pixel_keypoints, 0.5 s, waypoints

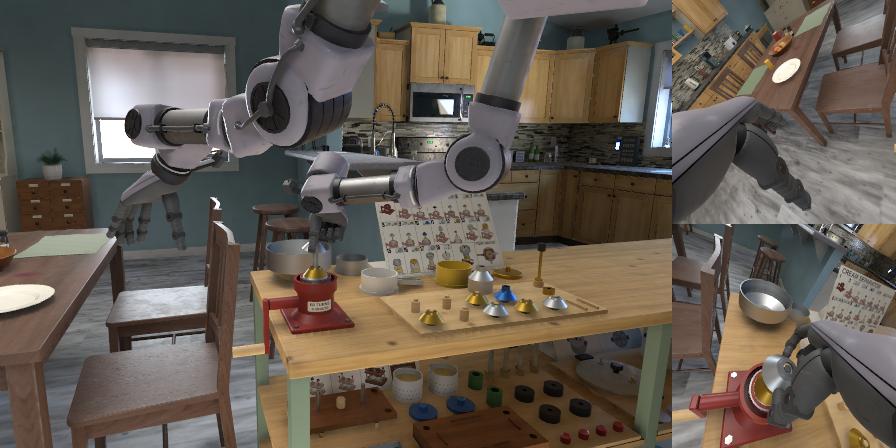R -48 63 1095, -21 96 20, 23 -16 96, 29, tips 15 16 109, 24 76 110, 5 44 67, -12 41 59, -27 38 55. L -328 31 857, -1 98 19, 89 9 -45, 96, tips 15 12 123, 26 -105 124, 5 -106 125, -16 -106 122, -40 -102 103. Base. Camera 1241, 0 -98 -19

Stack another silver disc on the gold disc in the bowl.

R489496508477571515481566502t501505499i500496499m500500501r500500500l500500500 L318426500 B500500500
